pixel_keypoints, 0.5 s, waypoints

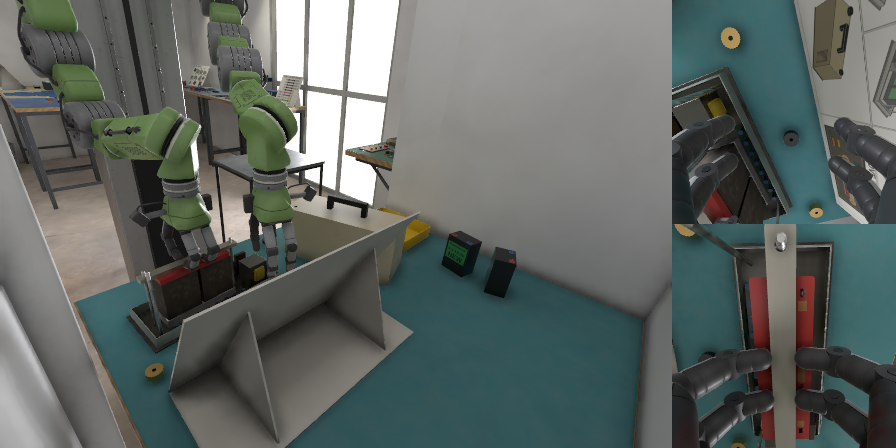R -292 77 652, -7 89 44, -77 -34 55, 16, tips 18 -16 131, 18 16 131, -18 16 131, -18 -16 131. L -127 63 640, -7 89 45, 47 43 -77, 82, tips 19 49 146, 18 -49 146, -18 -49 146, -18 48 146. Base. Camera 494, 7 -89 -45

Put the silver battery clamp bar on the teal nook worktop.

R348467494359552501354547488t500507496i500486493m500486493r500514493 L434463500444567496427527503t500501500i500500500m500500500r500500500 B500500500
